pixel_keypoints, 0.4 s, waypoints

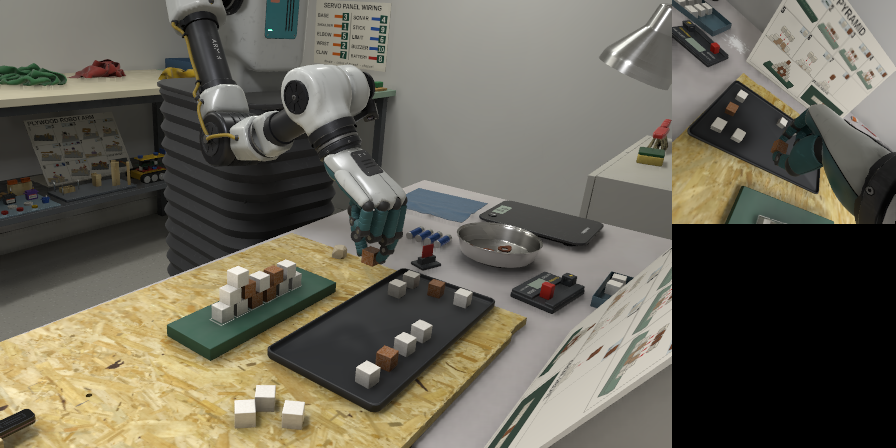R 50 36 763, -6 94 34, 77 26 -58, 6, tips 15 31 124, 15 60 126, 7 43 67, -10 40 59, -21 40 54. Base. Camera 399, 6 -94 -35

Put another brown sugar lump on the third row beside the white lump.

R464382456454515457466521461t501508498i501491497m500501496r499502498l500501498 B500500500
